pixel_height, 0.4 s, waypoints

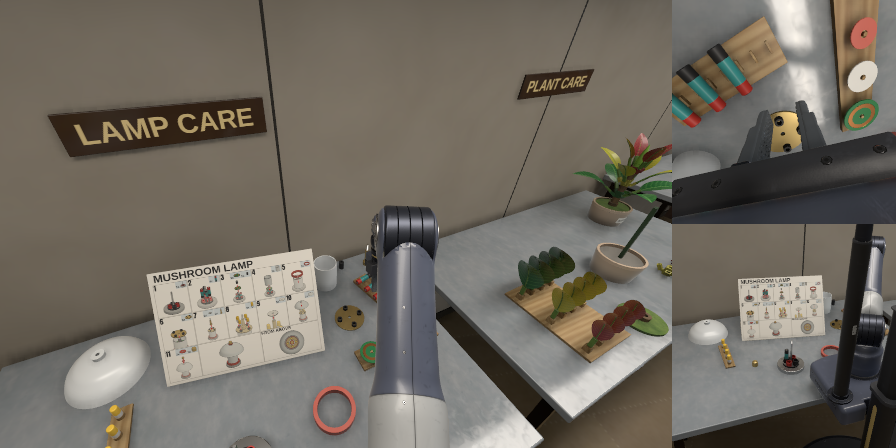R 134 684 627, -3 98 -20, 44 -17 -88, 29. Base. Head -25 34. Camera 776, 0 56 83, 100 0 0

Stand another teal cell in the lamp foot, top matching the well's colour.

R386278074515477511500 B500500500
